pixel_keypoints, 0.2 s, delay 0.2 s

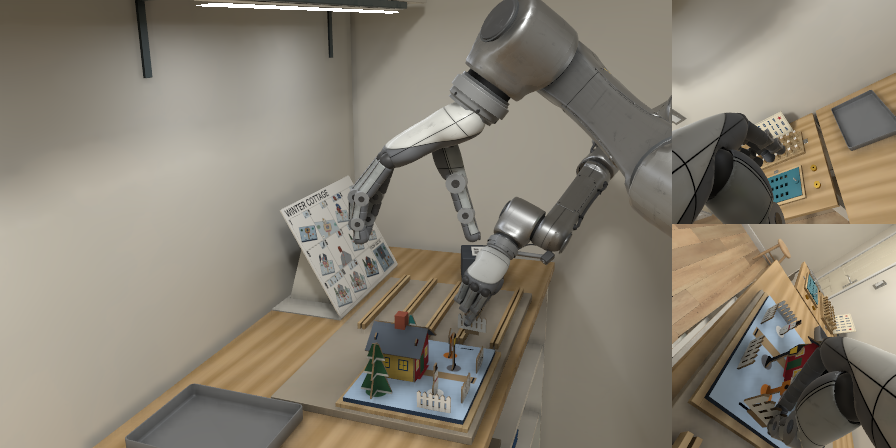R 275 194 1392, -32 86 40, -53 20 -83, 0, tips 17 41 134, 18 56 136, 7 48 72, -10 44 64. L 93 5 771, 4 96 27, 99 0 -14, 104, tips 9 10 133, 25 -112 135, 6 -113 135, -11 -113 131. Base. Camera 1465, -3 -96 -27

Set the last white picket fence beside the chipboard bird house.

R651584496628655493626659493t501505499i501494498m500500500r500500500 L579348499635506500526505500 B500500500
